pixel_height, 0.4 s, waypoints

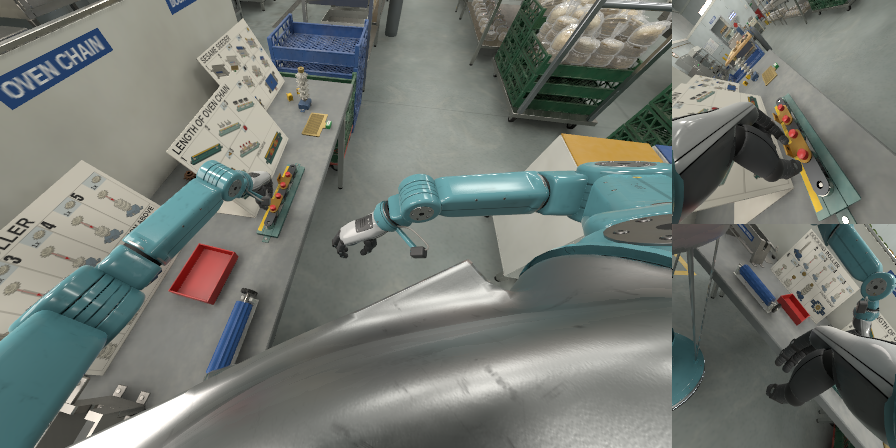R 46 516 240, 0 100 0, -100 0 1, 30, tips 15 24 124, 24 69 126, 6 69 125. L -209 543 424, 0 100 0, -15 0 -99, 17, tips 15 -24 125, 15 -70 125, 6 -42 73. Base. Camera 642, 0 85 53, 100 0 0

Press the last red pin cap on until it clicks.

R353251126500500500501t501501500i500500500m500500500 L254212136500476500522t500515500i500486500m500499501
